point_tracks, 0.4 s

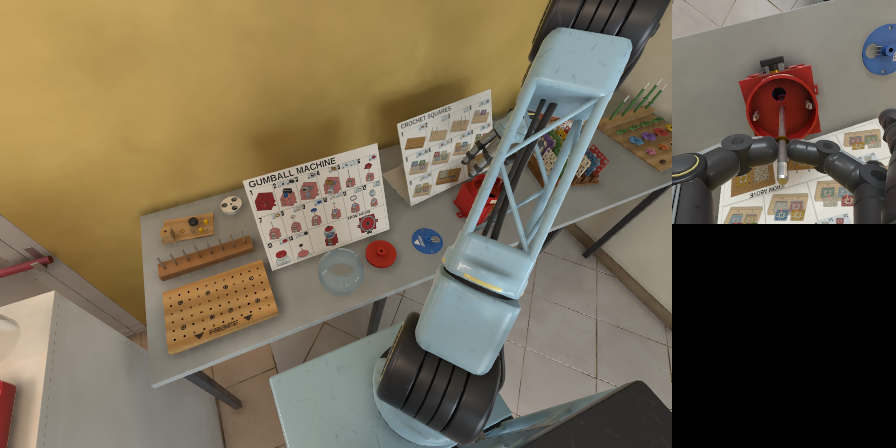R 513 -188 1021, -1 64 77, -99 9 -9, 5, tips 0 -17 158, 30 101 174, 0 12 159, -30 100 174. Base. Camera 920, 0 -60 -80
0: (516.3, 129.6, 0.929)
1: (503.6, 162.5, 1.022)
2: (495.9, 163.1, 1.020)
3: (0.000, -0.017, 0.158)
4: (0.030, 0.101, 0.174)
5: (0.000, 0.012, 0.159)
6: (-0.030, 0.100, 0.174)
base: (0.000, 0.000, 0.000)

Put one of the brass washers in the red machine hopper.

0: (509.6, 141.8, 0.963)
1: (497.1, 172.4, 1.057)
2: (491.1, 172.9, 1.055)
3: (0.000, -0.015, 0.156)
5: (0.000, 0.009, 0.158)
